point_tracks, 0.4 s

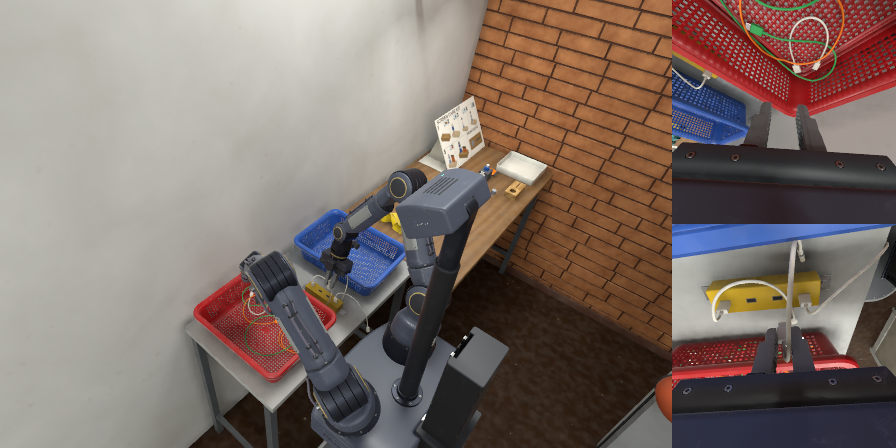R -22 215 1637, -25 85 46, 76 46 -46, 14. L -246 188 1542, -3 29 96, -100 0 -3, 27. Base. Camera 2157, 6 -75 -66
0: (337.2, 255.2, 1.583)
1: (325.4, 280.0, 1.645)
2: (332.5, 285.0, 1.630)
10: (258.1, 271.6, 1.427)
11: (255.8, 278.3, 1.541)
12: (269.7, 278.2, 1.543)
base: (0.000, 0.000, 0.000)

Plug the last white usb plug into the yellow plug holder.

0: (336.5, 259.3, 1.613)
1: (326.3, 284.4, 1.673)
2: (330.4, 287.3, 1.664)
10: (255.8, 271.9, 1.435)
11: (250.8, 280.0, 1.545)
12: (264.8, 279.4, 1.551)
